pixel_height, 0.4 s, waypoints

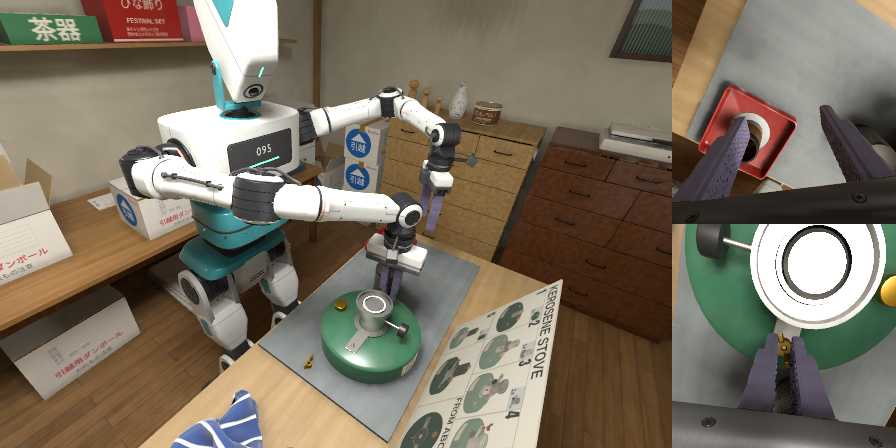R 160 589 579, 0 100 0, -88 0 47, 13. L 300 500 825, 0 100 0, 4 0 -100, 75. Base. Camera 682, 3 54 84, 100 -5 0

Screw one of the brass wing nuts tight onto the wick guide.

R387296093500598500487 L426218182500500500500 B500500500
